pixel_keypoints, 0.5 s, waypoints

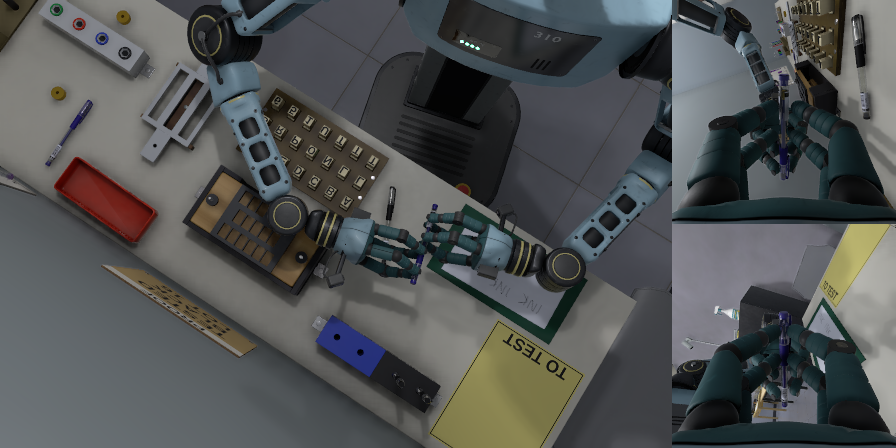R 128 62 1031, 94 35 3, -16 36 92, 6, tips 19 -11 131, 19 11 131, -19 11 131, -19 -11 131. L 161 14 1056, -95 -29 11, -2 41 91, 12, tips 19 15 131, 19 -14 131, -19 -15 130, -19 15 130. Base. Camera 1186, -1 -11 -99

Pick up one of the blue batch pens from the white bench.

R509517500578551503574557497t500504498i500493497m500492497r500508497 L662541500593514495594507505t500497499i500502500m500507501r500493501 B500500500
